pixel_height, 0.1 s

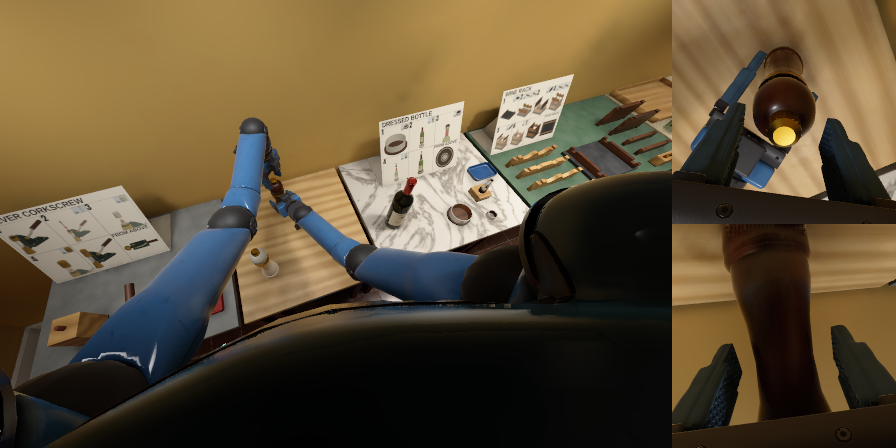R -240 803 549, -56 50 67, -77 0 -64, 72. L -241 678 550, 0 100 0, 37 0 93, 60. Base. Camera 897, 0 88 47, 100 0 0

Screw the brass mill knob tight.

R280198095500500500522 L271178226500500500534 B500500500
